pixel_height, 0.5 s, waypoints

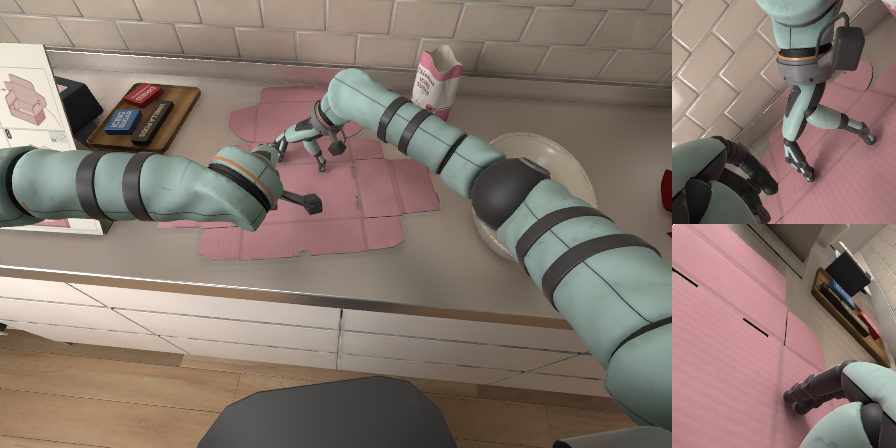R -68 474 482, -2 100 1, -95 -2 30, 81, tips 14 -7 102, 18 89 104, 3 91 105. L -99 395 350, -2 97 25, 10 25 -96, 31, tips 13 -9 91, 13 -70 91, 5 -36 63. Base. Head -7 50. Camera 487, 1 83 56, 100 -1 0

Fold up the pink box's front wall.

R301165002499501498489t501502501i500500500m500490503 L278241032507501501501t500499500m500500500 B500500500
